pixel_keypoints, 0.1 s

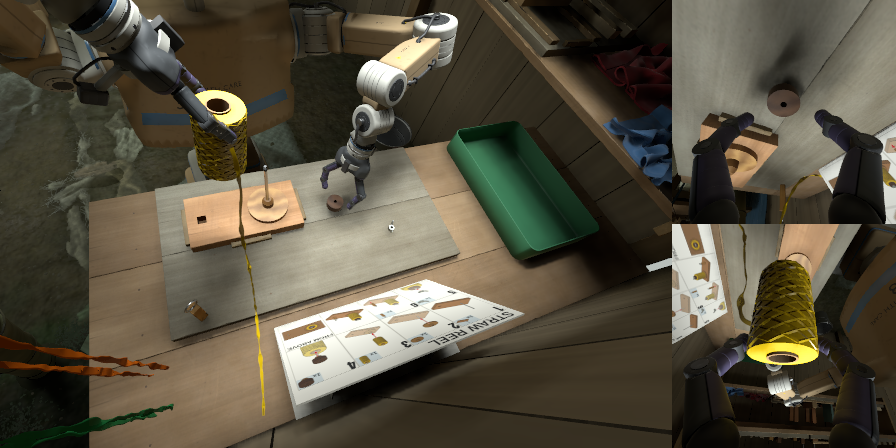R -178 -162 447, 28 24 93, -53 -77 36, 73, tips 0 -46 146, 0 43 147. L 5 -79 809, -31 60 74, 75 63 -20, 71, tips 0 44 146, 0 -44 147. Base. Camera 1558, 16 -46 -87

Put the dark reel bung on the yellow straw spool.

R323236575401339573376293549t500526496i500463491 L517404500515471499487438501t500500500i500499500 B500500500
